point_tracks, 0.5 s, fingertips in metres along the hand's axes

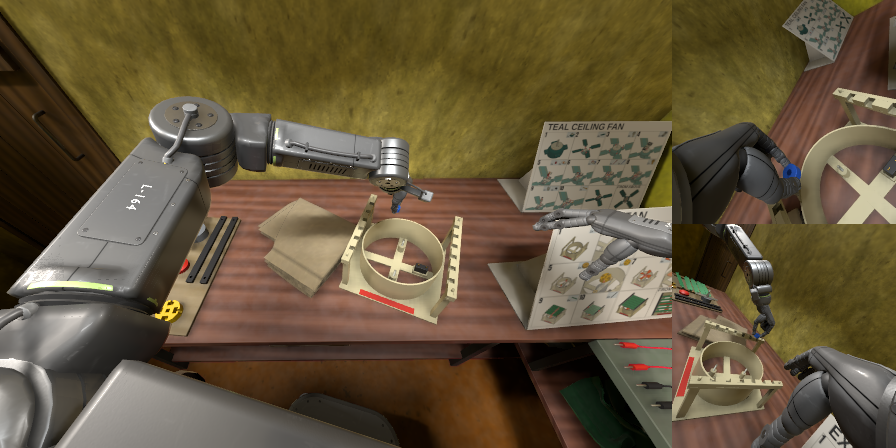R 388 43 403, -25 50 83, -45 -82 35, 81, tips 13 -10 103, 18 89 104, 3 90 105, -11 90 102, -24 88 86. L 152 -46 592, 0 66 75, -52 64 -57, 8, tips 14 -25 104, 13 -52 106, 6 -38 53, -8 -36 47, -18 -35 43. Base. Head 14 49. Camera 1415, 0 -66 -75
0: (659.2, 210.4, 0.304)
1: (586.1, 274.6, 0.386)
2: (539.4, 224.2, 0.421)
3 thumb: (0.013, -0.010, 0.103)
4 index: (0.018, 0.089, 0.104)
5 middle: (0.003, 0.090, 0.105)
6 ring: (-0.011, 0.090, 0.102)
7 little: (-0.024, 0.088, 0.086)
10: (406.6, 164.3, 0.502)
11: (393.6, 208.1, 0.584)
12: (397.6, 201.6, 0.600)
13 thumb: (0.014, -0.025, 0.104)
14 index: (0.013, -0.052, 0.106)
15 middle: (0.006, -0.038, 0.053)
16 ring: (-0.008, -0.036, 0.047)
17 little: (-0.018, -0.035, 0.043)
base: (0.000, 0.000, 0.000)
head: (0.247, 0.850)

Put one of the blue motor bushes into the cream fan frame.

0: (659.2, 210.3, 0.303)
1: (586.0, 274.5, 0.386)
2: (539.4, 224.1, 0.421)
10: (417.8, 198.6, 0.575)
11: (405.4, 232.1, 0.660)
12: (408.1, 227.5, 0.671)
13 thumb: (0.014, -0.037, 0.101)
14 index: (0.014, -0.039, 0.102)
17 little: (-0.018, -0.034, 0.044)
